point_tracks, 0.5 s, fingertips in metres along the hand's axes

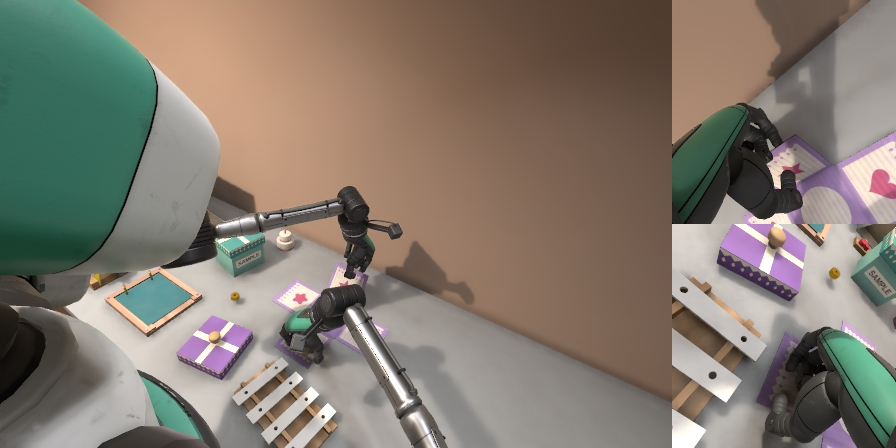R -71 286 706, 5 88 47, -80 -25 54, 17, tips 17 25 106, 17 69 107, 6 44 75, -10 40 66, -22 40 59. L 48 135 813, -27 93 25, -49 9 -87, 17, tips 17 -24 106, 17 -69 108, 6 -43 74, -10 -40 66, -21 -39 60. Base. Camera 628, 6 -84 -54
0: (296.9, 312.4, 0.649)
1: (308.8, 357.5, 0.696)
2: (296.3, 349.7, 0.715)
3 thumb: (0.017, 0.025, 0.106)
4 index: (0.017, 0.069, 0.107)
5 middle: (0.006, 0.044, 0.075)
6 ring: (-0.010, 0.040, 0.066)
7 little: (-0.022, 0.040, 0.059)
10: (367.8, 232.4, 0.784)
11: (350.8, 278.0, 0.798)
12: (357.2, 274.6, 0.829)
13 thumb: (0.017, -0.024, 0.106)
14 index: (0.017, -0.069, 0.108)
15 middle: (0.006, -0.043, 0.074)
16 ring: (-0.010, -0.040, 0.066)
17 little: (-0.021, -0.039, 0.060)
base: (0.000, 0.000, 0.000)

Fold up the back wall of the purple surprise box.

0: (297.0, 314.9, 0.655)
1: (310.7, 360.7, 0.698)
2: (296.2, 351.8, 0.722)
3 thumb: (0.017, 0.024, 0.106)
4 index: (0.014, 0.081, 0.112)
5 middle: (0.006, 0.044, 0.074)
7 little: (-0.021, 0.040, 0.059)
10: (364.9, 231.4, 0.772)
11: (346.1, 278.0, 0.777)
12: (352.5, 275.6, 0.809)
13 thumb: (0.017, -0.025, 0.106)
14 index: (0.016, -0.069, 0.108)
15 middle: (0.006, -0.044, 0.074)
